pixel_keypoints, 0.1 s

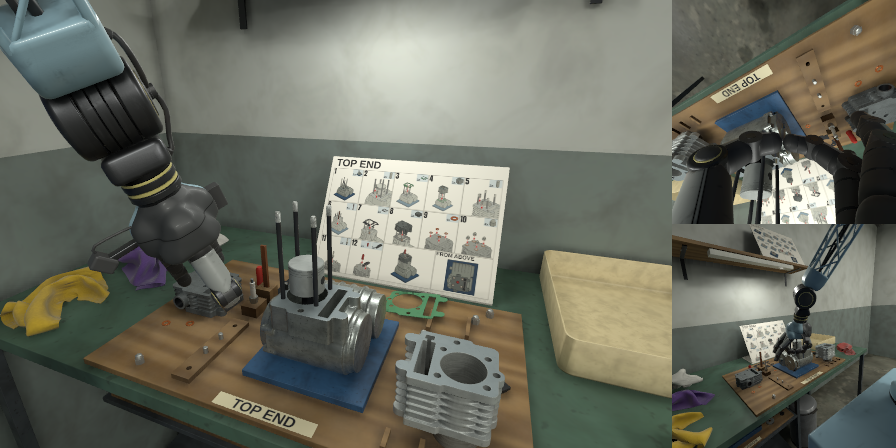R -162 99 540, 25 77 58, -61 -34 71, 0, tips 0 -14 158, 30 95 176, 0 9 161, -30 95 176. Base. Camera 442, -1 -94 -35

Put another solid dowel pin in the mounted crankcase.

R371499478411601486402591488t500510494i500500500m500486492r500500500 B500500500
